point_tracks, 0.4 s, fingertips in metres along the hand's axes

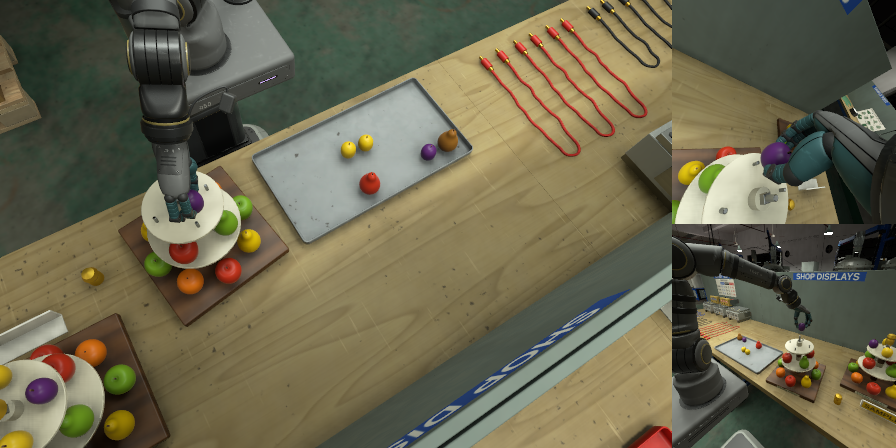R -224 -36 684, -6 37 93, -6 92 -38, 29, tips 13 17 104, 18 59 106, 4 59 105. Base. Camera 909, 6 -38 -92
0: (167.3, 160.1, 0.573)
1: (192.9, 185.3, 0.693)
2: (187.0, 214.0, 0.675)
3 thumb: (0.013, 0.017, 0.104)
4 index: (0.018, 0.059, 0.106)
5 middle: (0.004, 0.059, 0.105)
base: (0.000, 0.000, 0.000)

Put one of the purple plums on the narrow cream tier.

0: (116.9, 172.0, 0.598)
1: (148.4, 199.0, 0.716)
2: (144.6, 218.4, 0.703)
3 thumb: (0.014, 0.029, 0.102)
4 index: (0.017, 0.053, 0.104)
5 middle: (0.004, 0.054, 0.104)
